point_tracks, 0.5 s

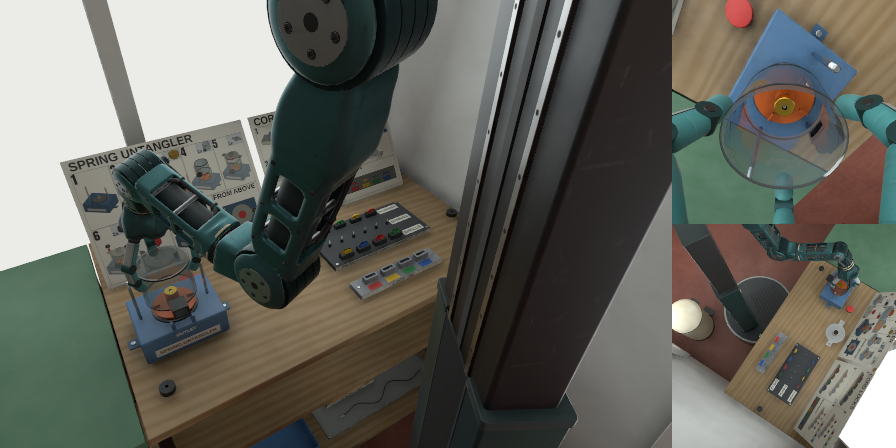R -331 79 875, 1 80 60, 59 48 -65, 95, tips 0 -56 153, 49 28 153, -48 28 152. Base. Camera 759, 0 -80 -60
0: (145.5, 213.4, 0.804)
1: (151.6, 248.9, 0.913)
2: (172.2, 281.8, 0.838)
3: (0.000, -0.056, 0.153)
4: (0.049, 0.028, 0.153)
5: (-0.048, 0.028, 0.152)
base: (0.000, 0.000, 0.000)

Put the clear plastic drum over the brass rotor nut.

0: (148.5, 221.4, 0.814)
1: (155.3, 257.2, 0.919)
2: (172.5, 286.5, 0.853)
3: (0.000, -0.048, 0.152)
4: (0.037, 0.021, 0.152)
5: (-0.037, 0.021, 0.151)
